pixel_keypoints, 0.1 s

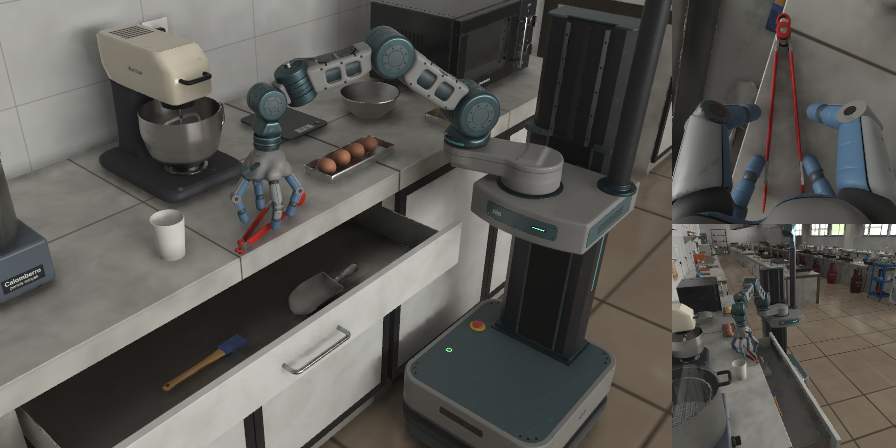R -156 -25 1624, -4 90 43, -38 -41 83, 87, tips 0 -53 157, 53 0 157, 0 53 158, -53 0 157. Camera 1024, 0 -86 -52

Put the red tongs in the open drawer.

R431412502437499504425473500t500505500i495500500m500495500r505500500
